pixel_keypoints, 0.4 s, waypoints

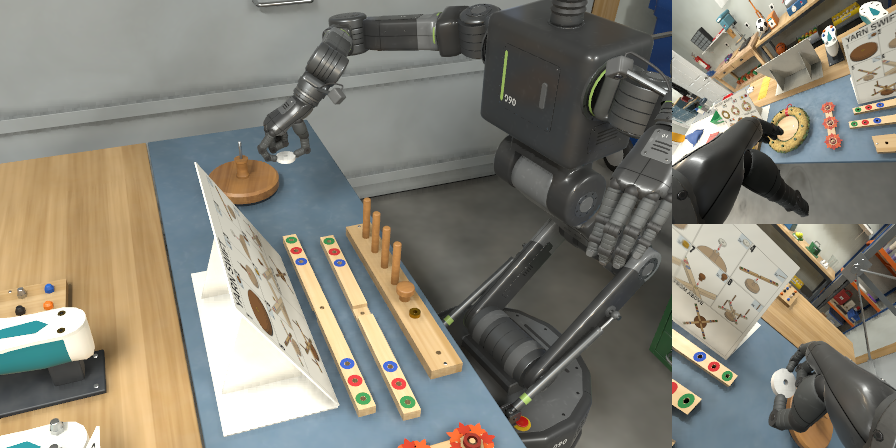R -109 -138 1367, 0 82 57, -92 22 -31, 22, tips 17 22 106, 17 73 107, 6 45 63, -10 42 56, -22 42 51. L 361 8 803, -1 82 58, 70 -41 59, 96, tips 15 12 123, 21 -106 124, 4 -106 125, -13 -107 122, -28 -104 102. Base. Camera 852, 0 -82 -58

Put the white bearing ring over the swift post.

R408281568418354561407356568t500508498i501492497m500499501r500499501l500500500 L807383500799481500759537500 B500500500
